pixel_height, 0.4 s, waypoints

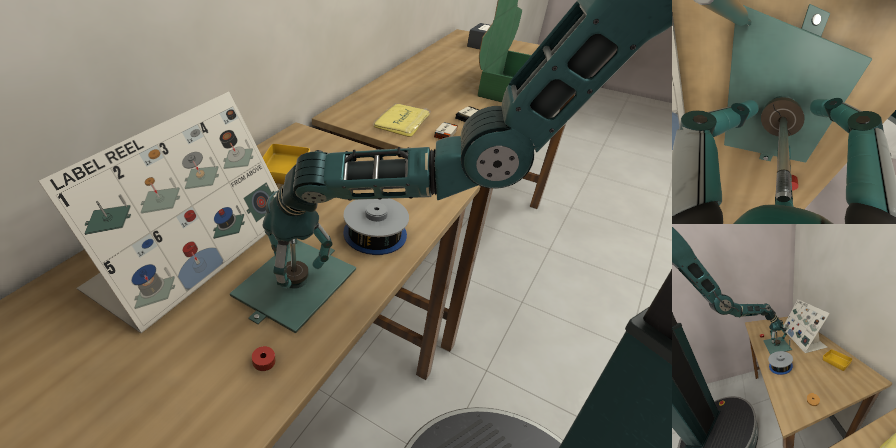R -75 641 685, 0 100 0, 69 -1 -72, 70, tips 0 -43 152, 38 22 153, -37 22 152. Base. Camera 687, 0 62 79, 100 -1 0

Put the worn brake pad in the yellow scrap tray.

R293268037500500501501t500500500i500500499m500500500 B500500500
